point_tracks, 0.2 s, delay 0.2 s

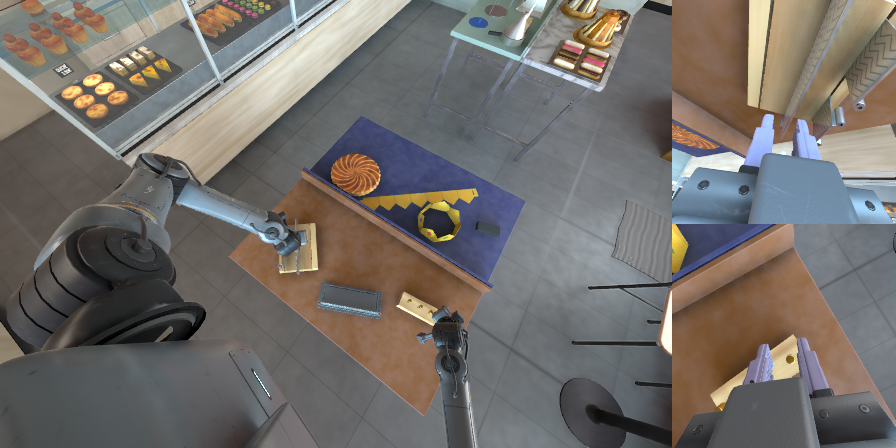R 392 317 837, 43 6 90, 58 74 -33, 32. L -155 49 961, -1 -4 100, -99 17 -1, 26. Base. Camera 1022, 0 -41 -91
0: (447.7, 325.5, 0.729)
1: (442.8, 308.0, 0.846)
2: (453.7, 320.9, 0.829)
10: (291.0, 238.6, 0.841)
11: (290.4, 236.3, 0.960)
12: (301.7, 234.4, 0.961)
base: (0.000, 0.000, 0.000)

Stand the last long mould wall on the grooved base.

0: (447.7, 325.5, 0.729)
1: (442.8, 308.0, 0.846)
2: (453.7, 321.0, 0.828)
10: (288.8, 235.7, 0.847)
11: (287.4, 232.1, 0.966)
12: (298.9, 231.1, 0.968)
